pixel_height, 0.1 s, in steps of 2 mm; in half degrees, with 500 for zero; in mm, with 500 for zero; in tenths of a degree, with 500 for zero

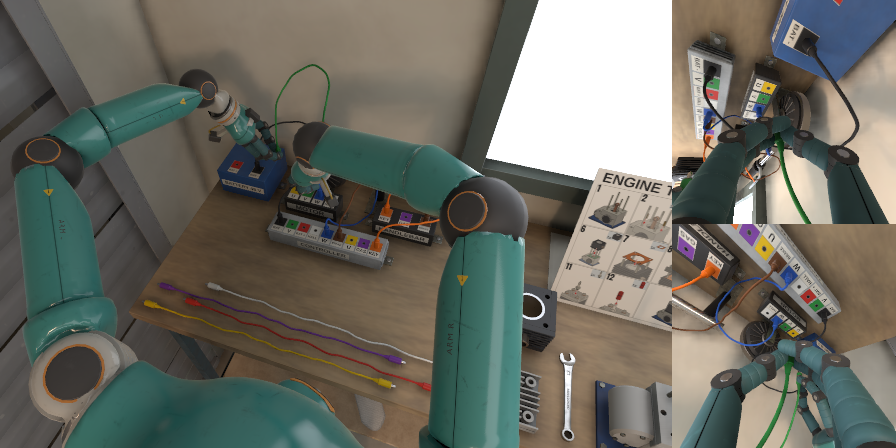R -59 670 636, -8 86 50, -88 17 -44, 0, tips 0 -4 143, 12 2 145, -12 16 148. L -159 703 769, 48 85 20, -10 -18 98, 0, tips 0 5 142, 12 -1 144, -12 -15 147. Base. Camera 1685, -2 79 61, 100 2 0

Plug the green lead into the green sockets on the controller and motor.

R300191486500500500500t500512493i500491495m500483493 L287158478500500500500t500493496i500505498m500511495 B500500500
